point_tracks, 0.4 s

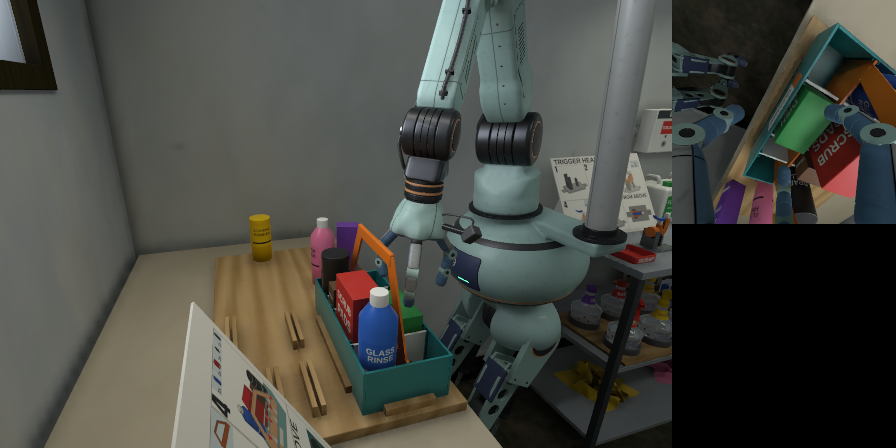R 130 100 648, -5 94 33, -96 4 -28, 100, tips 0 -58 147, 51 29 147, -50 29 147. Base. Camera 455, 0 -94 -33
0: (419.1, 214.9, 0.608)
1: (440.8, 277.7, 0.664)
2: (377.8, 283.6, 0.631)
3: (0.000, -0.058, 0.147)
4: (0.051, 0.029, 0.147)
5: (-0.050, 0.029, 0.147)
base: (0.000, 0.000, 0.000)

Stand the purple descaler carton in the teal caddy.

0: (413.6, 183.0, 0.672)
1: (422.7, 244.9, 0.724)
2: (377.0, 242.8, 0.700)
3: (0.000, -0.050, 0.147)
4: (0.036, 0.020, 0.147)
5: (-0.036, 0.020, 0.147)
